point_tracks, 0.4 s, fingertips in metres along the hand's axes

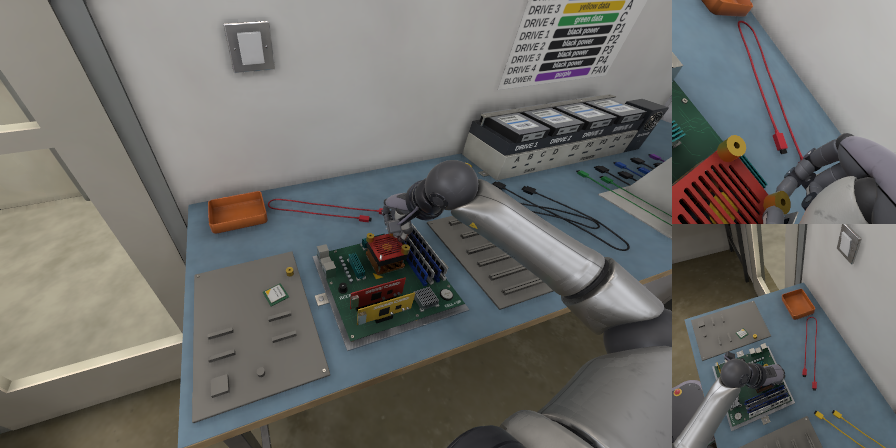R 116 19 605, 0 74 67, -36 -62 69, 5, tips 15 26 90, 15 49 92, 5 38 52, -9 36 47. Base. Head -30 42. Camera 477, 0 -74 -67
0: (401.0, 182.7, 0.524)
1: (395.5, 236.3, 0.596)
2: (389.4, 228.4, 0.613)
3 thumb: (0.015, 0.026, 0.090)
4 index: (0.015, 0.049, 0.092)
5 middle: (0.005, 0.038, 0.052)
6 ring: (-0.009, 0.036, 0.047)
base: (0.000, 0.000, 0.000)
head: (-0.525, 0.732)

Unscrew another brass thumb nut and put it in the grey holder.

0: (401.1, 182.2, 0.525)
1: (395.8, 234.7, 0.599)
2: (388.9, 229.1, 0.611)
3 thumb: (0.016, 0.034, 0.087)
4 index: (0.017, 0.041, 0.086)
5 middle: (0.005, 0.037, 0.053)
head: (-0.527, 0.732)
